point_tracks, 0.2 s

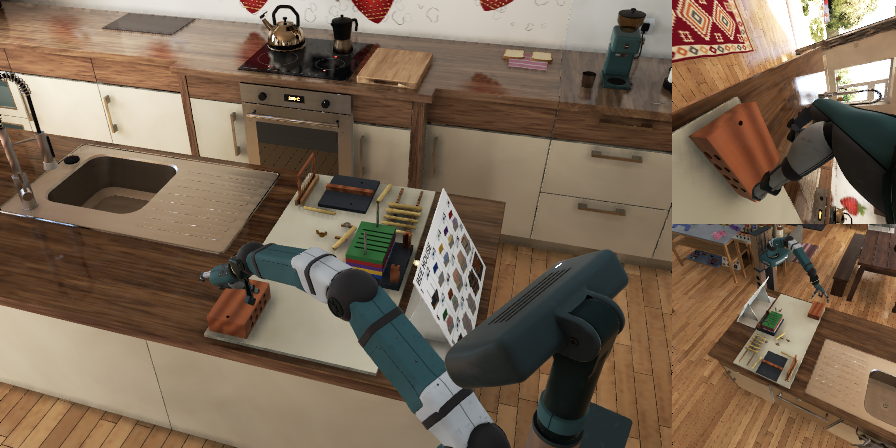R -267 168 1616, 17 41 90, -97 -8 22, 87, tips 15 -12 123, 21 42 63, 4 139 114. Base. Camera 1227, -2 -81 -59
0: (217.8, 271.3, 1.509)
1: (252.6, 289.1, 1.604)
2: (214.4, 284.7, 1.628)
3: (0.015, -0.012, 0.123)
4: (0.021, 0.042, 0.063)
5: (0.004, 0.139, 0.114)
base: (0.000, 0.000, 0.000)

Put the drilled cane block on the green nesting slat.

0: (217.4, 271.6, 1.508)
1: (252.2, 289.4, 1.603)
2: (214.0, 285.1, 1.627)
3: (0.015, -0.011, 0.124)
4: (0.020, 0.041, 0.064)
5: (0.004, 0.139, 0.115)
base: (0.003, 0.000, -0.008)
